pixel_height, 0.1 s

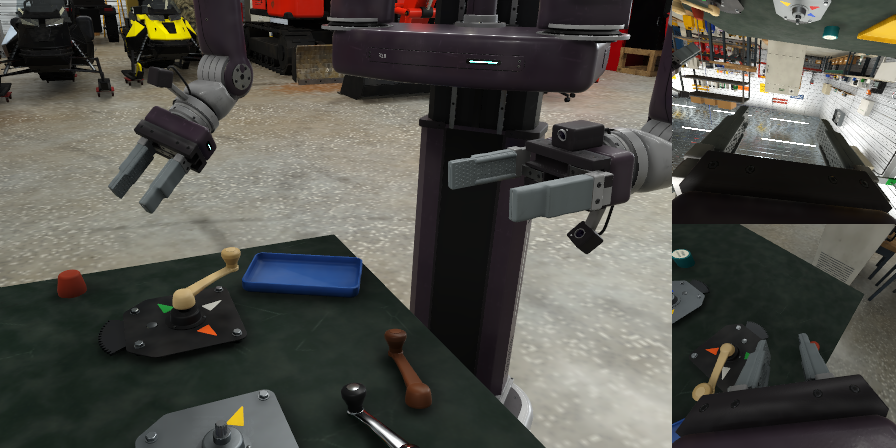R -268 250 697, -47 61 -63, -88 -27 40, 42. L 144 166 488, -94 7 -32, 32 -5 -95, 94. Camera 400, 0 39 92, 100 -1 0

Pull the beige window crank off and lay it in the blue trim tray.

R157212134500515486500 L489186234500500500500
